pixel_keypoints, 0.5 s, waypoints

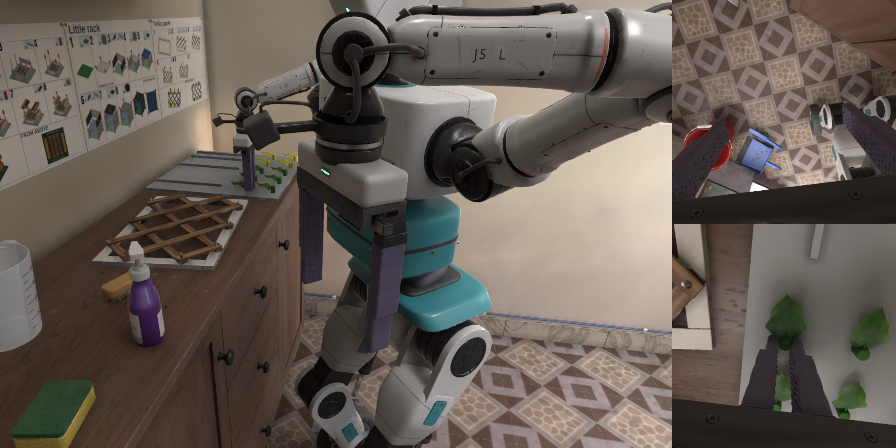R -262 -116 1428, -3 91 42, 13 -41 90, 13. L 6 85 512, -4 91 42, -50 -38 78, 128. Base. Camera 529, 4 -91 -42

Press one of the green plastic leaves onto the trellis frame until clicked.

R410359466411421471412418463 L508462501 B500500500
